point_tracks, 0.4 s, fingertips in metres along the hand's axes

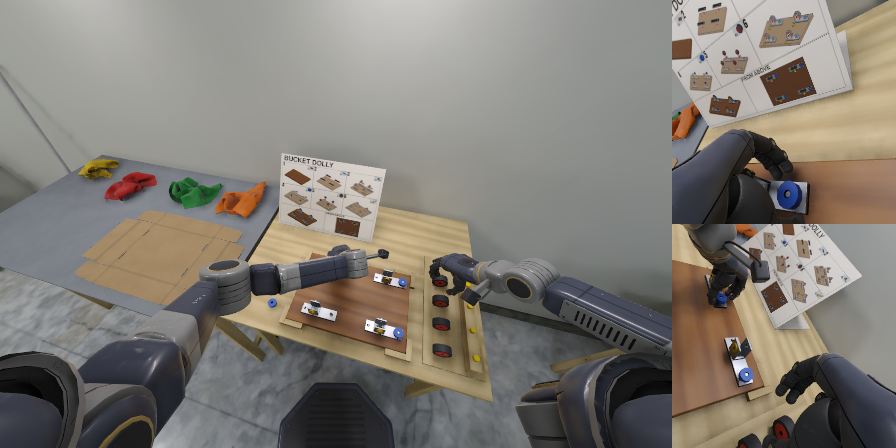R 307 169 645, 0 66 76, -42 -68 59, 42, tips 15 18 124, 24 75 125, 6 75 125, -10 40 66, -21 39 60. L 31 154 813, 0 66 75, 29 72 -63, 45, tips 13 -15 124, 24 -75 125, 7 -76 125, -10 -40 66, -22 -39 60. Base. Head 0 49. Camera 758, 0 -66 -75
0: (459.1, 259.5, 0.554)
1: (449.4, 291.0, 0.626)
2: (434.3, 272.9, 0.663)
3 thumb: (0.015, 0.018, 0.124)
4 index: (0.024, 0.075, 0.125)
5 middle: (0.006, 0.075, 0.125)
6 ring: (-0.010, 0.040, 0.066)
7 little: (-0.021, 0.039, 0.060)
10: (344.5, 246.3, 0.722)
11: (346.3, 273.2, 0.792)
12: (340.7, 258.1, 0.833)
13 thumb: (0.013, -0.015, 0.124)
14 index: (0.024, -0.075, 0.125)
15 middle: (0.007, -0.076, 0.125)
16 ring: (-0.010, -0.040, 0.066)
17 little: (-0.022, -0.039, 0.060)
base: (0.000, 0.000, 0.000)
head: (0.002, 0.850)

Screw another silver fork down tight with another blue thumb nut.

0: (459.0, 259.9, 0.551)
1: (449.4, 291.4, 0.624)
2: (434.2, 273.2, 0.660)
3 thumb: (0.014, 0.018, 0.124)
7 little: (-0.021, 0.039, 0.059)
10: (344.2, 246.5, 0.720)
11: (345.8, 273.1, 0.791)
12: (340.6, 258.6, 0.830)
13 thumb: (0.015, -0.018, 0.124)
14 index: (0.024, -0.075, 0.126)
17 little: (-0.021, -0.039, 0.060)
head: (0.000, 0.849)
